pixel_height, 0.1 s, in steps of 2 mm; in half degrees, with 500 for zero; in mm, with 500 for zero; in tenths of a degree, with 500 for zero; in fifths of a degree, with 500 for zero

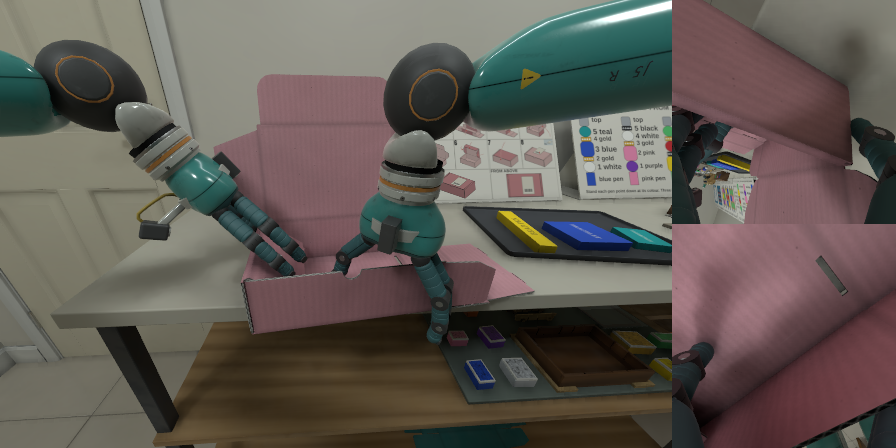R 62 221 240, -6 100 5, 86 8 -51, 118, tips 0 -69 145, 12 67 147, -12 67 147. L -93 172 298, 53 82 21, -57 16 81, 113, tips 0 64 145, 12 -68 146, -12 -65 147. Base. Head 0 25. Camera 1052, 0 42 91, 100 0 0

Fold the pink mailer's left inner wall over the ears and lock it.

R384307411496499495485t500509503i500500499m500500500 L266242441506493513495t500498500i500508502m500500500 B500500500
